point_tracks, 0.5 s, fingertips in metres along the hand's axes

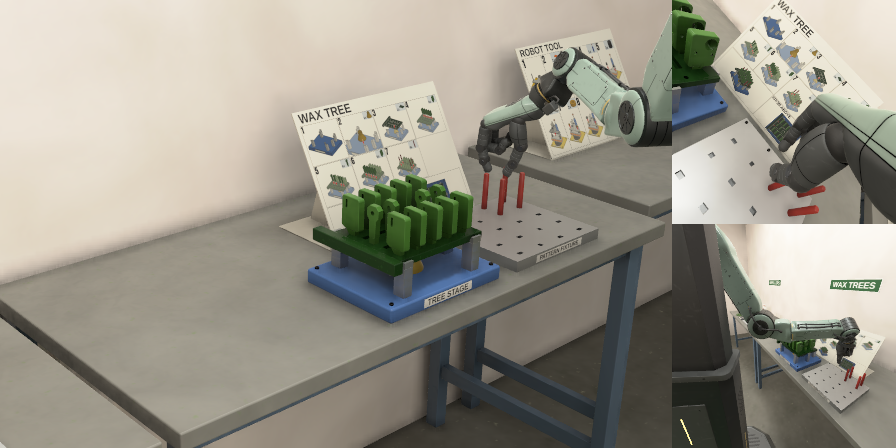R 340 -121 2250, -7 91 41, -89 -24 39, 10, tips 19 35 148, 21 77 150, 8 52 90, -13 48 80. Base. Camera 863, 2 -92 -38
0: (504.4, 111.1, 2.200)
1: (503.6, 167.1, 2.244)
2: (490.1, 163.9, 2.256)
3 thumb: (0.019, 0.035, 0.148)
4 index: (0.021, 0.077, 0.150)
5 middle: (0.008, 0.052, 0.090)
6 ring: (-0.013, 0.048, 0.080)
base: (0.000, 0.000, 0.000)

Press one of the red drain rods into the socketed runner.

0: (508.7, 123.9, 2.263)
1: (507.4, 178.4, 2.304)
2: (495.7, 174.6, 2.321)
6 ring: (-0.013, 0.048, 0.079)
